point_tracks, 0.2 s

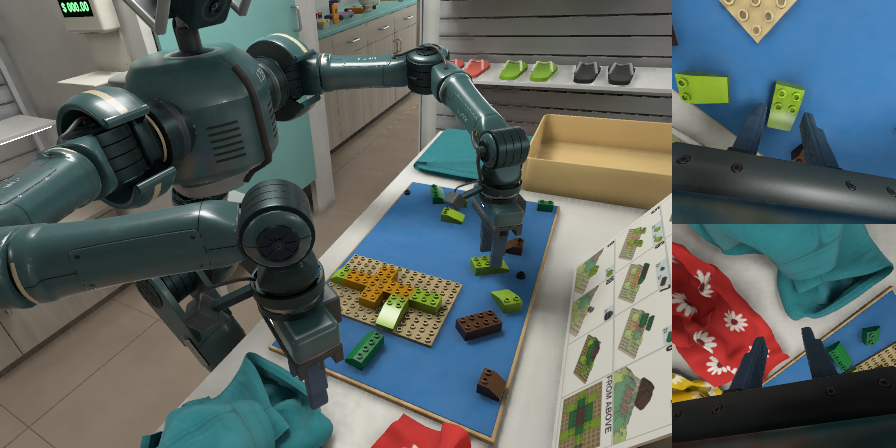R -32 174 482, 9 84 53, -48 -43 76, 40. L 287 54 796, 9 84 53, -6 -53 85, 39. Base. Camera 543, -9 -84 -53
0: (290.7, 298.5, 0.418)
1: (318.7, 398.7, 0.459)
2: (295.3, 360.6, 0.505)
10: (496.7, 195.3, 0.733)
11: (484.1, 243.1, 0.821)
12: (495.9, 261.8, 0.771)
base: (0.000, 0.000, 0.000)

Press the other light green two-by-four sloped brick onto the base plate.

10: (495.9, 201.9, 0.740)
11: (483.6, 248.6, 0.828)
12: (495.0, 267.5, 0.778)
